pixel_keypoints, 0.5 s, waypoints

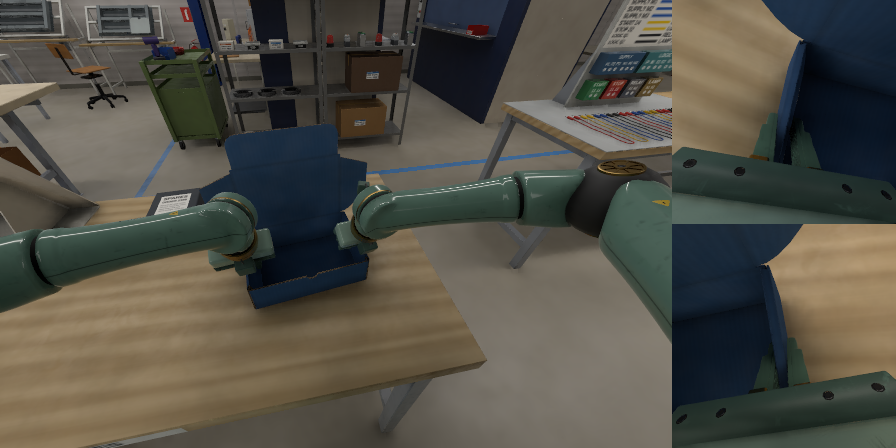R 41 46 626, -15 32 94, 95 -22 23, 9. L -188 91 567, -11 45 89, 95 -22 23, 17. Base. Head -11 42. Camera 1346, 0 -74 -67

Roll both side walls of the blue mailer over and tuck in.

R527504501511528501519525499 L404533510422559506408565509 B500500500 E500500
